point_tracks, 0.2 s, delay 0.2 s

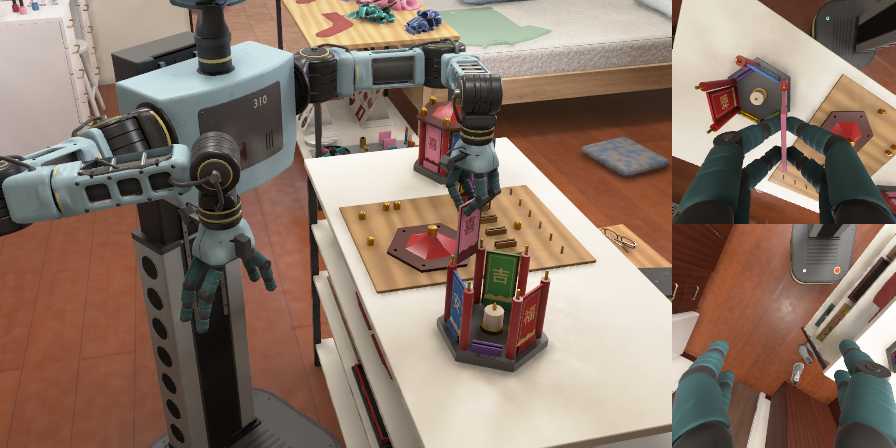R -157 109 1117, 1 86 52, 68 -39 63, 112, tips 19 -66 131, 19 66 131, -19 66 131, -19 -66 131. L 254 -37 1426, 2 86 51, -66 -37 65, 0, tips 19 7 131, 19 -8 130, -19 -7 131, -19 8 130. Base. Camera 979, -1 -86 -51
0: (221.1, 227.2, 1.055)
1: (193.0, 317.6, 1.076)
2: (261.3, 277.5, 1.158)
3: (0.019, -0.066, 0.131)
4: (0.019, 0.066, 0.131)
5: (-0.019, 0.066, 0.131)
6: (-0.019, -0.066, 0.131)
10: (474.9, 145.1, 1.364)
11: (466.1, 201.5, 1.432)
12: (474.4, 205.3, 1.419)
13: (0.019, 0.007, 0.131)
14: (0.019, -0.008, 0.130)
15: (-0.019, -0.007, 0.131)
16: (-0.019, 0.008, 0.130)
base: (0.000, 0.000, 0.000)

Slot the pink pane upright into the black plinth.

0: (221.0, 227.0, 1.055)
1: (193.0, 317.5, 1.076)
2: (261.4, 277.3, 1.158)
10: (472.6, 174.3, 1.395)
11: (464.0, 228.1, 1.462)
12: (472.1, 232.0, 1.449)
13: (0.019, -0.006, 0.125)
14: (0.019, 0.012, 0.119)
15: (-0.019, 0.015, 0.118)
16: (-0.019, -0.012, 0.119)
